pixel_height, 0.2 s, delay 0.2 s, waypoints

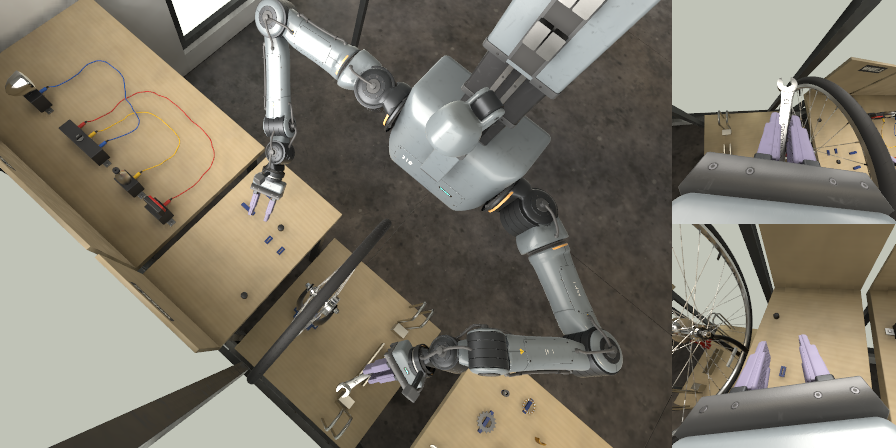R -102 1248 387, -30 58 -76, -93 0 36, 42. L 201 1007 -73, -66 71 -22, -52 -22 82, 15. Base. Camera 1458, 11 95 28, 99 -11 0

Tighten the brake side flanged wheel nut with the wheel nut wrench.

R258213210 L364361396540460486485 B500500500
